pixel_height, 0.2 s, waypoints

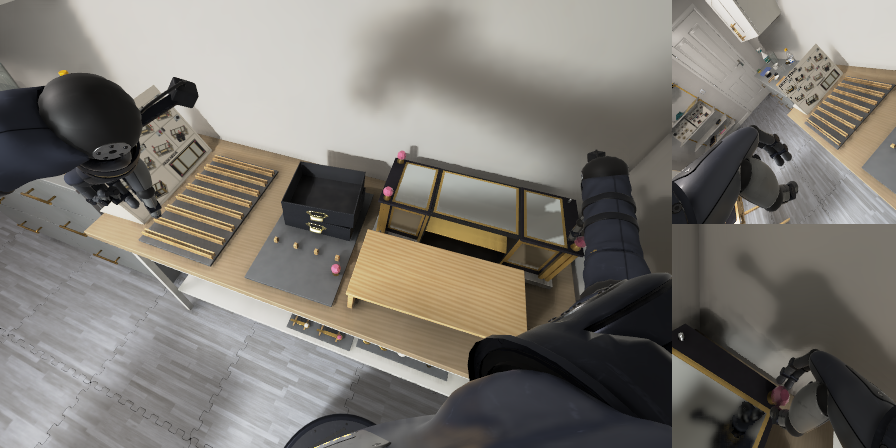R 619 621 435, -10 99 4, 93 11 -35, 31, tips 14 24 124, 24 70 126, 6 70 125, -10 43 56, -22 41 51. L -297 352 315, 0 100 -1, 82 0 -57, 29, tips 15 -25 124, 24 -68 125, 7 -69 125, -10 -40 66, -21 -39 60. Base. Head -25 52. Camera 826, 0 79 62, 100 0 0

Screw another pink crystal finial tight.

R582239204500449500505t501498500i500503500m500503500r500498507l500498505 L144203475500500500501t500500500i500500500m500500500r500500500l500500500 B500500500
